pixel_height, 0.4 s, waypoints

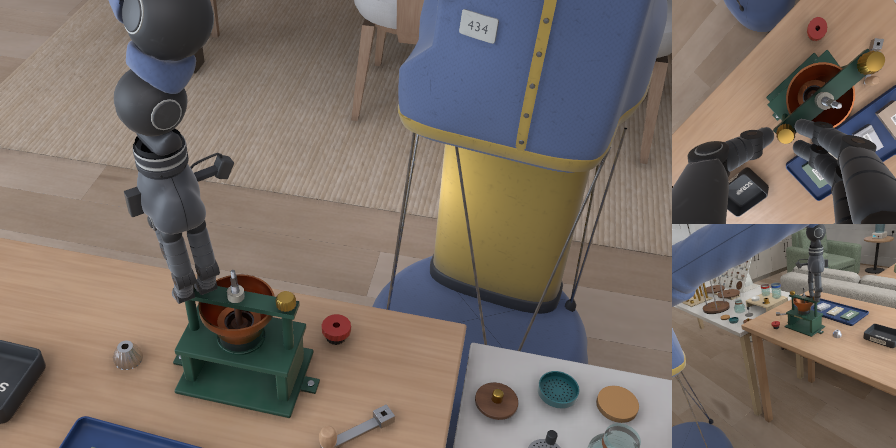R -201 739 730, 0 100 0, 50 0 -87, 25, tips 0 -25 176, 15 24 178, -15 23 178. Camera 925, 0 67 74, 100 0 0

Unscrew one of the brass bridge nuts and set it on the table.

R185272185500581500493t500504500i500495500m500495500
